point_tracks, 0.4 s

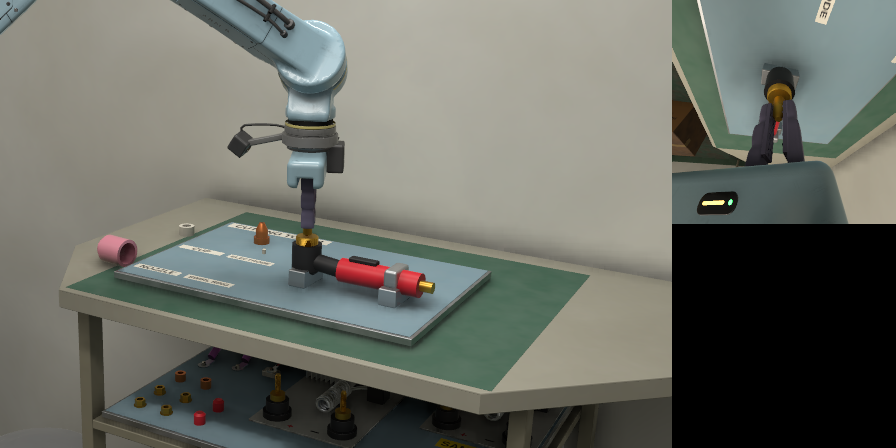R -35 -11 1254, -3 96 28, 4 -28 96, 10. Camera 443, 4 -96 -28
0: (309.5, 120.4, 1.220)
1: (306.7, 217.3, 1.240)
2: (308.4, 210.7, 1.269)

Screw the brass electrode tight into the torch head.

0: (312.9, 121.7, 1.218)
1: (303.9, 216.4, 1.247)
2: (317.1, 214.3, 1.258)
